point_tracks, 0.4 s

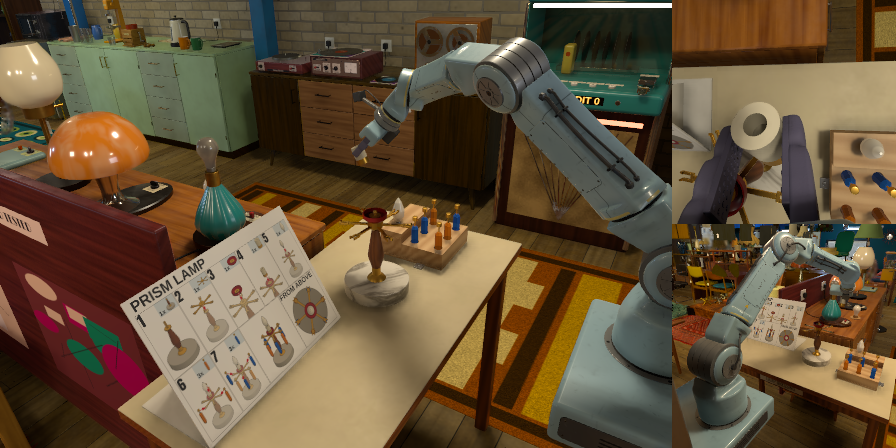R 66 -190 1255, -55 59 59, 40 -43 81, 29. Camera 760, -6 -88 -47
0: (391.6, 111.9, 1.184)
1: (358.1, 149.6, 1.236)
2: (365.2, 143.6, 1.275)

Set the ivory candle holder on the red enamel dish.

0: (404.6, 111.4, 1.141)
1: (365.5, 146.6, 1.183)
2: (366.3, 143.9, 1.200)
